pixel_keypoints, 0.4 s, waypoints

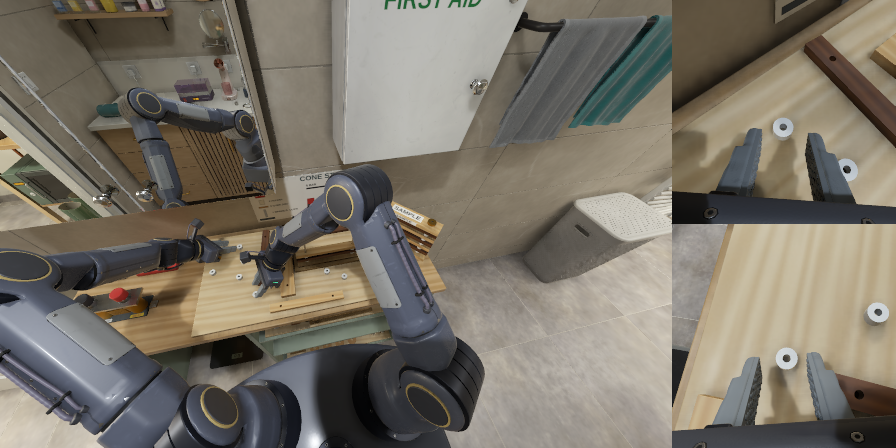R -252 206 723, -51 73 46, -45 -68 58, 35. L -393 82 822, 38 1 92, 84 42 -35, 34. Base. Camera 743, 0 -65 -76

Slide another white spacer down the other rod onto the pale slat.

R432569522421613521416592520 L374534552407535545397525544 B500500500
